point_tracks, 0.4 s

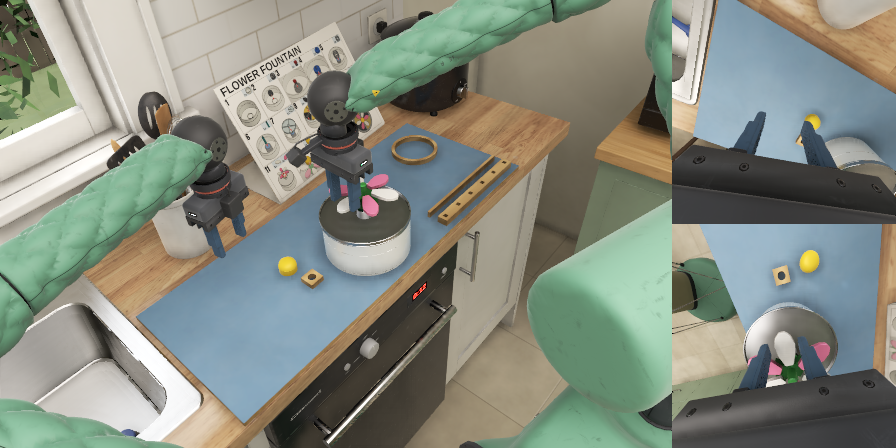R 17 -47 991, 9 74 67, -70 -42 57, 39. L -194 29 967, 10 74 66, 51 -61 61, 50. Camera 799, -10 -74 -67
0: (338.3, 144.0, 0.911)
1: (355.4, 204.2, 0.974)
2: (333.1, 191.7, 1.008)
10: (212.0, 187.3, 0.888)
11: (240.5, 227.2, 0.989)
12: (216.2, 251.4, 0.946)

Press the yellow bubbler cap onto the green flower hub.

0: (364.0, 118.7, 0.905)
1: (379.4, 181.1, 0.968)
2: (356.1, 169.3, 1.001)
10: (245.9, 195.1, 0.934)
11: (269.7, 232.6, 1.034)
12: (247.8, 255.8, 0.992)
